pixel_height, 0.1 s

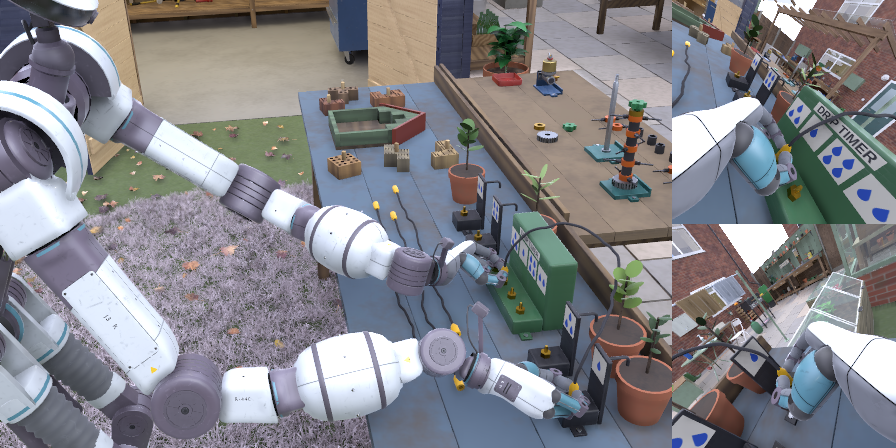R 389 900 988, 84 43 33, 37 0 -93, 1, tips 29 42 133, 27 71 135, 9 56 78. L 343 899 1376, 89 44 -12, -14 2 -99, 1, tips 29 -42 134, 28 -71 136, 8 -55 79. Base. Camera 954, -2 48 88, 100 4 0

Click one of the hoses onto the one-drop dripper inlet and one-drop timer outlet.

R574399040500500502499t499514493i503486492m500500500 L505280040500500501499t498484492i502516491m500500500 B500500500
